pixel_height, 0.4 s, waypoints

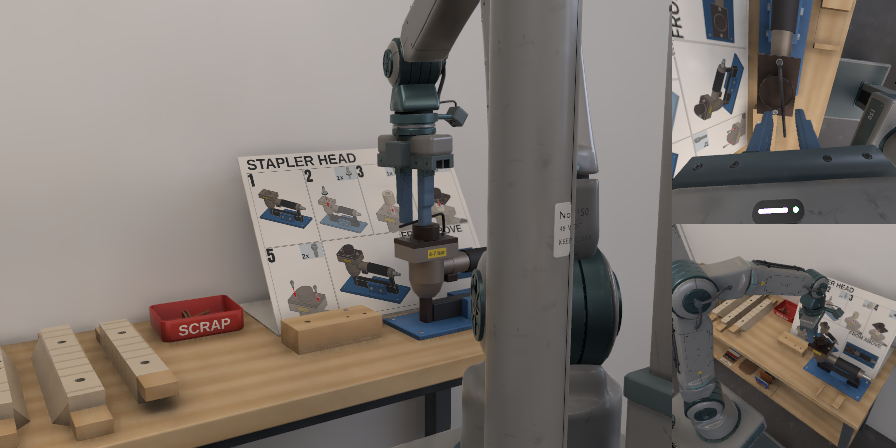R 114 175 1028, 1 100 0, 65 -1 -76, 28. Camera 355, 0 18 98, 100 3 0

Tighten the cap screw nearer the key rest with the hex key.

R412220174500500500500
